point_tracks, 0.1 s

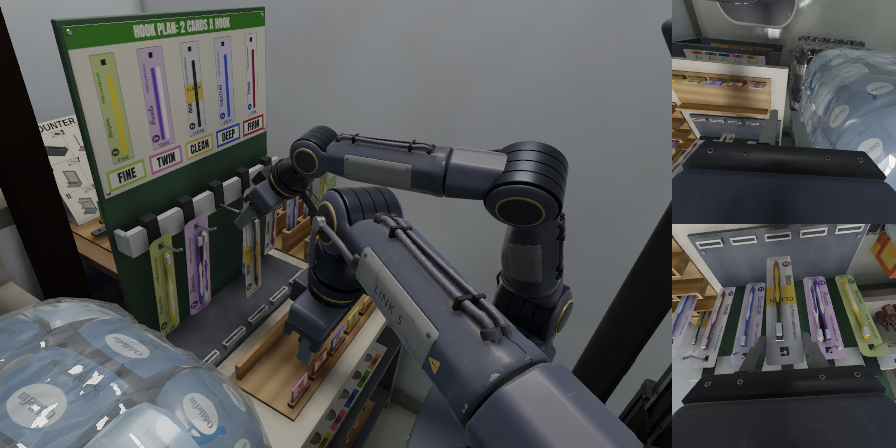R -166 -16 814, -60 45 66, -50 44 -75, 49. L -33 165 554, -25 75 61, -50 43 -75, 17. Base. Camera 721, 8 -84 -54
0: (282.3, 183.5, 0.735)
1: (261.7, 207.5, 0.840)
2: (238.7, 222.5, 0.788)
10: (332.6, 287.2, 0.481)
11: (302.5, 356.0, 0.540)
12: (317.6, 337.8, 0.568)
base: (0.000, 0.000, 0.000)

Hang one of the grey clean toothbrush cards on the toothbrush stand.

0: (279.8, 183.1, 0.737)
1: (258.5, 207.8, 0.840)
2: (237.8, 221.2, 0.793)
